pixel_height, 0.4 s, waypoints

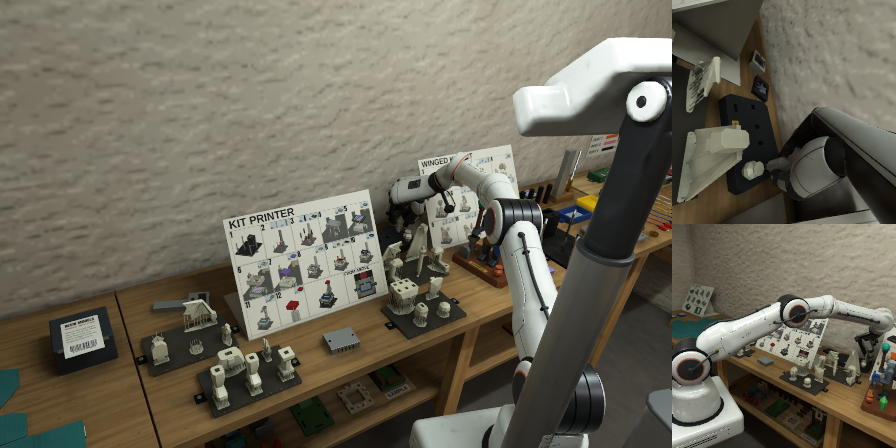R 262 782 1377, -1 93 36, -98 -7 17, 8, tips 23 46 176, 22 86 178, 10 64 89, -15 61 79, -31 60 73. Base. Camera 853, 3 51 86, 100 -6 0

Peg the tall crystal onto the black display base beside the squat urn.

R399221068500500500492t502516495i503483495m500500500r500501500l501499500
